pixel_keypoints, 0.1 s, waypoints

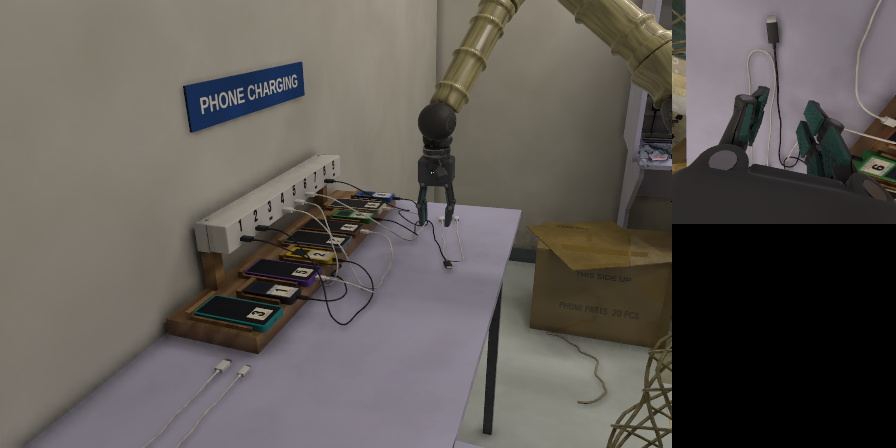R 245 -20 1301, 6 93 36, -94 -7 33, 48. Base. Camera 1356, -5 -93 -36

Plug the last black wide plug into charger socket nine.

R604426478617498482588497475 B501500500
